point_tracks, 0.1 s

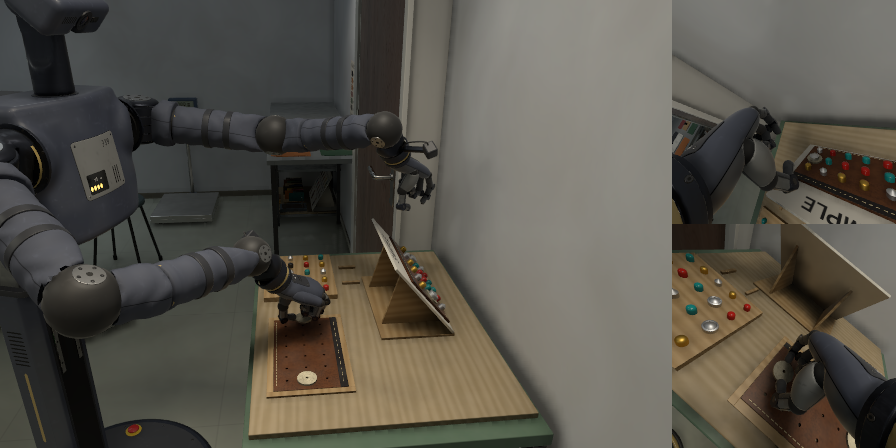R -68 201 1055, -4 85 52, 94 -15 32, 18, tips 17 24 107, 17 68 108, 6 46 62, -10 42 56, -22 42 51. L 180 -36 1152, -1 92 39, -70 28 -66, 29, tips 16 -17 107, 16 -78 108, 6 -44 74, -10 -40 66, -21 -39 60. Base. Camera 625, 1 -92 -39
0: (303.1, 273.1, 0.992)
1: (294.1, 320.8, 1.049)
2: (311.3, 316.9, 1.061)
3: (0.017, 0.024, 0.107)
4: (0.017, 0.068, 0.108)
5: (0.006, 0.046, 0.062)
6: (-0.010, 0.042, 0.056)
7: (-0.022, 0.042, 0.051)
10: (417.3, 156.5, 1.105)
11: (407.2, 210.3, 1.136)
12: (419.9, 204.7, 1.168)
13: (0.016, -0.017, 0.107)
14: (0.016, -0.078, 0.108)
15: (0.006, -0.044, 0.074)
16: (-0.010, -0.040, 0.066)
17: (-0.021, -0.039, 0.060)
base: (0.000, 0.000, 0.000)

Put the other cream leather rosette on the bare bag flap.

0: (302.5, 274.9, 0.994)
1: (297.0, 321.6, 1.053)
2: (307.3, 319.2, 1.061)
3: (0.017, 0.028, 0.105)
4: (0.018, 0.062, 0.105)
7: (-0.022, 0.042, 0.050)
10: (417.3, 156.5, 1.105)
11: (407.2, 210.2, 1.136)
12: (419.9, 204.7, 1.168)
13: (0.016, -0.016, 0.107)
14: (0.016, -0.077, 0.108)
16: (-0.010, -0.040, 0.065)
